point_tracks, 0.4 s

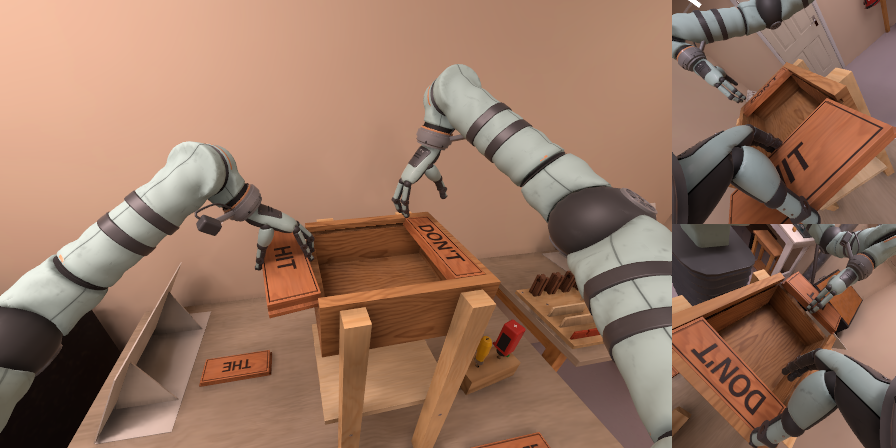R 181 -43 543, 38 75 54, -90 43 4, 72, tips 13 -3 104, 17 82 106, 4 81 105. L -94 66 484, 1 87 48, -95 17 -27, 80, tips 12 7 104, 18 -86 105, 3 -84 106. Base. Head -10 30. Camera 1581, 0 -86 -51
0: (409.6, 149.9, 0.479)
1: (443.4, 192.6, 0.542)
2: (402.6, 211.9, 0.545)
3: (0.013, -0.003, 0.104)
4: (0.017, 0.082, 0.106)
5: (0.004, 0.081, 0.105)
10: (276.0, 198.7, 0.426)
11: (256.1, 264.4, 0.471)
12: (310.5, 253.4, 0.497)
13: (0.012, 0.007, 0.104)
14: (0.018, -0.086, 0.105)
15: (0.003, -0.084, 0.106)
base: (0.000, 0.000, 0.000)
head: (-0.171, 0.525)

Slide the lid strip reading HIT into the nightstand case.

0: (409.6, 149.9, 0.478)
1: (443.4, 192.6, 0.541)
2: (402.7, 211.9, 0.545)
3: (0.013, -0.003, 0.105)
4: (0.017, 0.081, 0.106)
5: (0.004, 0.081, 0.106)
10: (280.9, 200.5, 0.425)
11: (264.2, 264.6, 0.473)
12: (310.9, 257.2, 0.491)
13: (0.014, -0.017, 0.107)
14: (0.017, -0.073, 0.108)
15: (0.004, -0.076, 0.106)
